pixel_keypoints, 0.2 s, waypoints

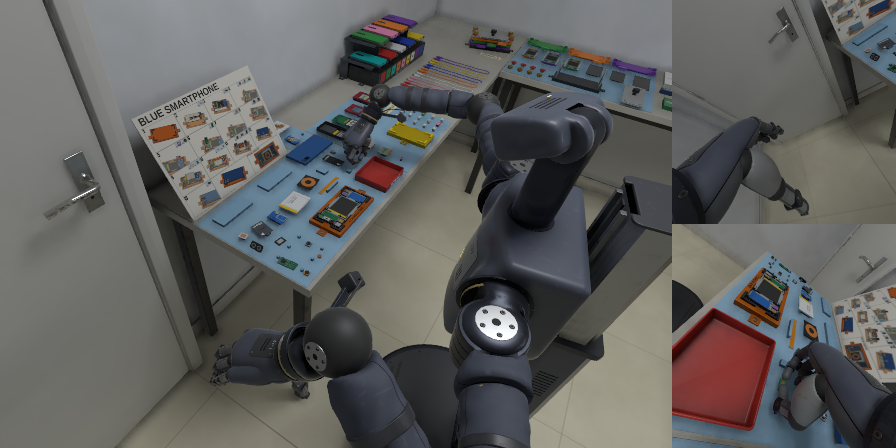R 69 -204 1345, -6 72 69, -68 48 -56, 1, tips 17 35 107, 19 57 108, 7 44 66, -10 42 58, -22 41 53. L -102 223 597, -6 72 69, 93 30 -23, 96, tips 15 12 123, 21 -106 124, 4 -106 125, -13 -107 122, -28 -104 102. Base. Camera 800, 7 -72 -69

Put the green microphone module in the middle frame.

R522356487520404486518406490t500504498i501496498m500500500r500499500l501499501 L425660500 B500500500
